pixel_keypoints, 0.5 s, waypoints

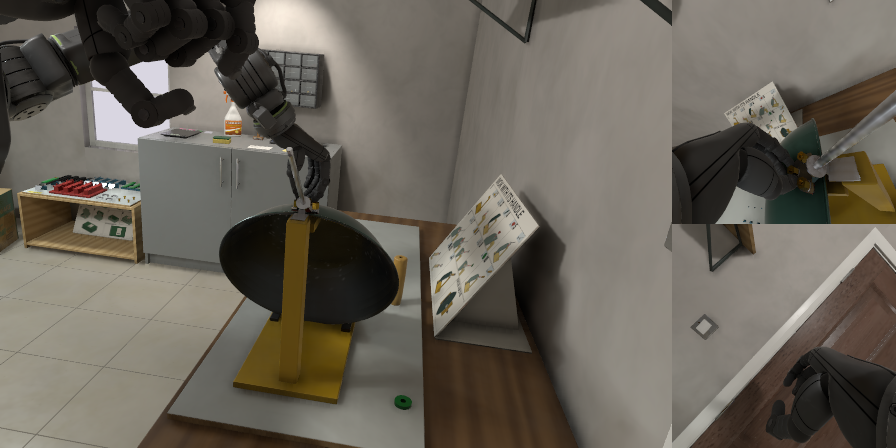R -63 -65 257, 57 80 18, 81 -51 -30, 11, tips 14 23 91, 14 56 92, 5 36 62, -8 34 55, -17 33 50. L -46 -43 789, -8 94 33, -92 5 -38, 7, tips 12 -30 105, 18 -50 105, 3 -48 106, -11 -49 102, -23 -51 92. Base. Camera 538, 8 -94 -33

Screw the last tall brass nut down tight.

R223081498353340501403281496t500500500i501499500m500500500r500500500l500500499 L475345499464458505477459494t501491497i499506498m500502499r500506500l500507500 B500500500
